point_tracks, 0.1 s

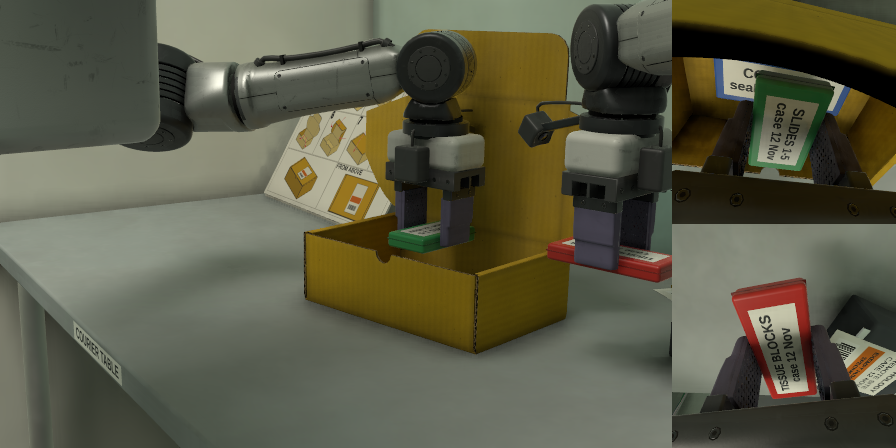R 244 20 861, 0 97 23, 71 -16 68, 44. L 105 5 1056, 0 97 23, 70 16 -69, 49. Base. Camera 336, 0 -97 -23
0: (621.4, 109.6, 0.834)
1: (592.8, 252.6, 0.839)
2: (630.4, 240.0, 0.883)
10: (435.0, 116.2, 1.029)
11: (457.4, 232.8, 1.032)
12: (408.2, 222.2, 1.080)
base: (0.000, 0.000, 0.000)

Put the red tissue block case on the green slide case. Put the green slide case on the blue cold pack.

0: (621.7, 109.3, 0.834)
1: (595.9, 251.3, 0.843)
2: (627.9, 240.8, 0.880)
10: (433.8, 147.8, 1.036)
11: (452.5, 262.6, 1.043)
12: (410.8, 252.4, 1.084)
